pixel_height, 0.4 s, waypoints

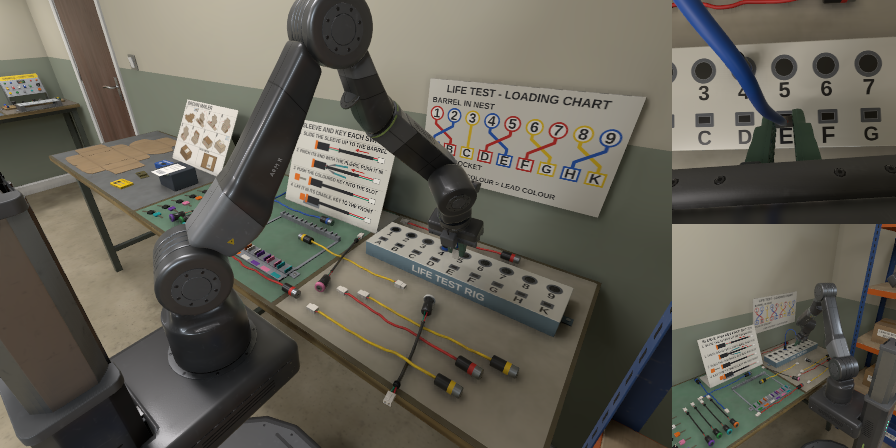R 286 500 718, 28 89 37, 79 0 -61, 16. Base. Camera 605, -1 51 86, 100 2 0

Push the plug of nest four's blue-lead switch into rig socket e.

R455253090501505499484 B500500500
